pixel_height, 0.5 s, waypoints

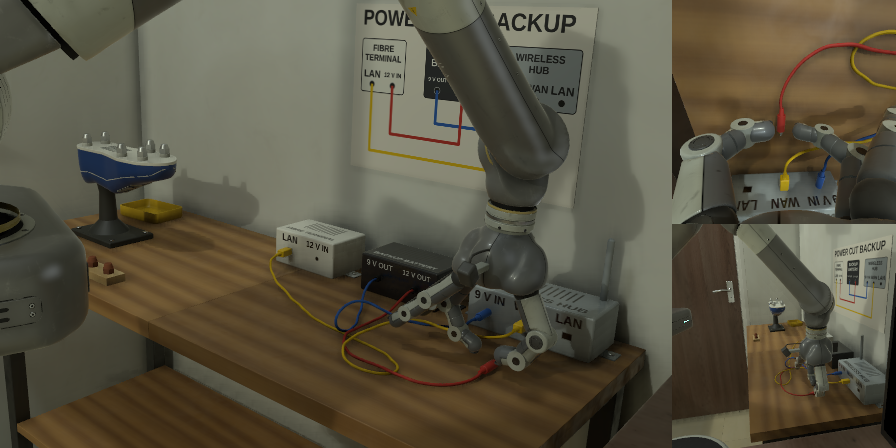R 208 414 866, -6 100 5, -74 -7 66, 21, tips 0 -24 157, 30 125 157, 0 21 159, -30 124 157. Base. Camera 437, 1 27 96, 100 -3 0

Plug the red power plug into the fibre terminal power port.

R485366006500500500501t500500501i500501499m500501500r500500499 B500500500
